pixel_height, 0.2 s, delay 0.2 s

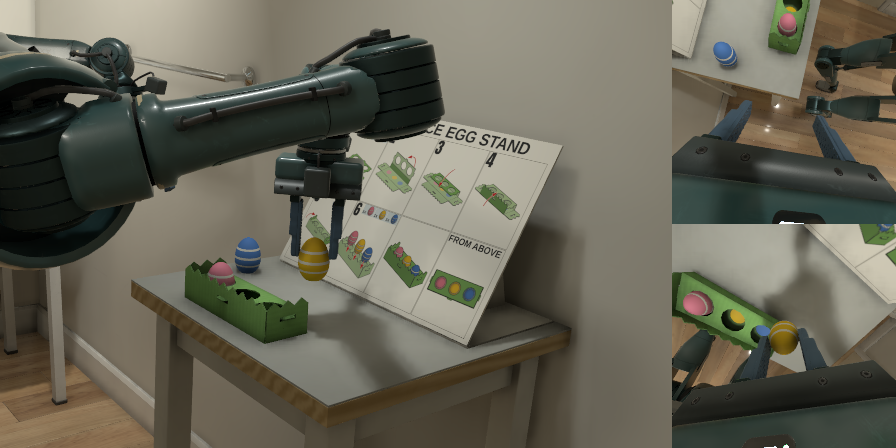R -5 308 1044, 1 100 -1, 100 -1 -7, 39. L -283 290 1255, 32 87 -38, -75 -1 -66, 86. Base. Camera 421, 2 25 97, 100 -8 0

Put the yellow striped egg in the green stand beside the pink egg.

R255240109500500501495 L140184132 B500500500
